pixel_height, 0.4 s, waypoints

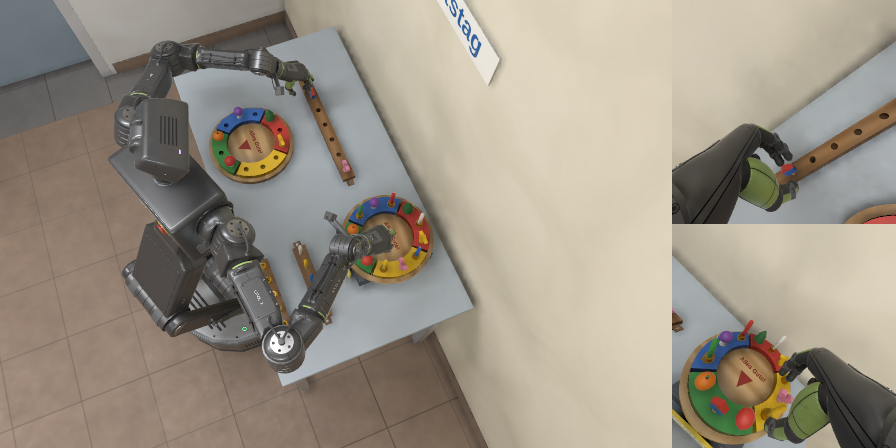R 120 1478 500, 4 100 3, 84 -5 55, 60, tips 15 9 125, 24 84 126, 6 84 125, -10 40 66, -21 39 60. L -111 1554 1070, 3 100 2, -91 4 -41, 27, tips 15 -26 124, 24 -68 125, 7 -68 125, -10 -40 66, -21 -39 59. Base. Camera 1712, 1 93 36, 100 -1 0

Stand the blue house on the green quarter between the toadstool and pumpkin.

R373243234500500500501t500500500i500500500m500501500r500500498l500500500 L309081111501500499499t500500500i500499499m500500500r500501499l500500500 B500500500
